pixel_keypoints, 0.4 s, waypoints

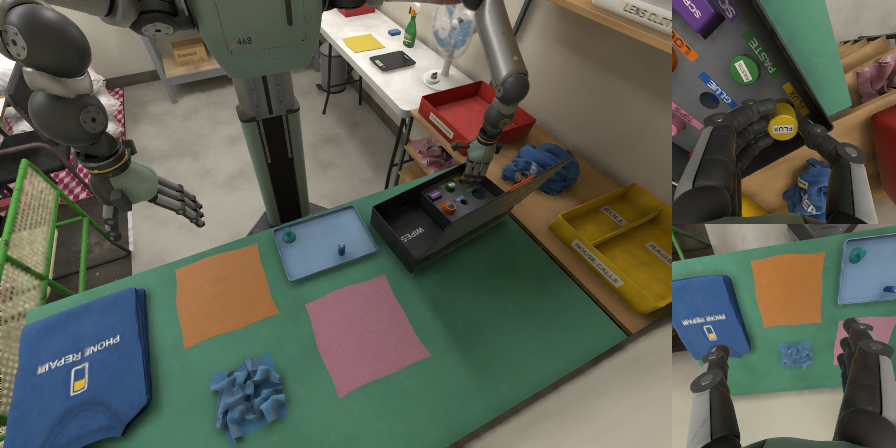R -340 -2 576, 0 59 81, 93 -29 21, 126, tips 0 -75 145, 23 74 147, 0 74 147, -23 74 147. L 453 -174 1032, 2 54 84, 15 -83 53, 31, tips 0 24 145, 23 -17 146, 0 -24 147, -23 -18 145. Base. Camera 820, 0 -59 -81

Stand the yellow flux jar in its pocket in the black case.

R286430500280514500361481500 L644386502629418499630430507t500495499i500500500m500507498r500500500 B500500500
